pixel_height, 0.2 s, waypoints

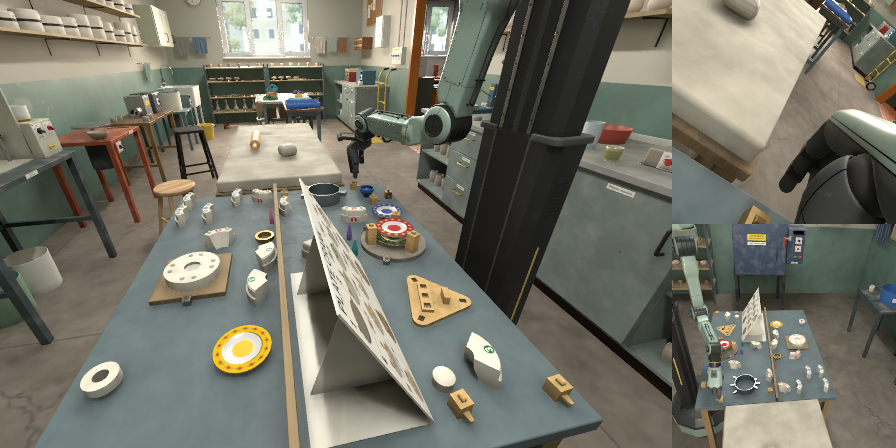R 71 424 1232, 0 100 0, -16 0 99, 24, tips 19 26 149, 19 87 150, 8 52 89, -13 49 79. Base. Camera 501, 0 48 88, 100 1 0

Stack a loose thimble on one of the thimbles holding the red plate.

R353177050499501501496t500501500i500498500m500500501r500500500 B500500500
